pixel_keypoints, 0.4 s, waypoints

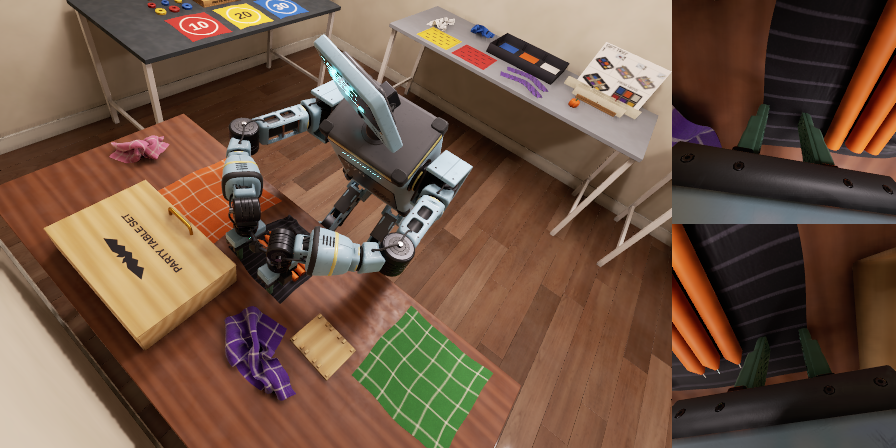R -287 88 1153, -20 61 77, -70 46 -55, 36. L -184 186 1098, -20 62 76, 69 -46 56, 36. Base. Camera 1005, 19 -62 -76

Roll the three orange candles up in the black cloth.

R410508504 L442560504
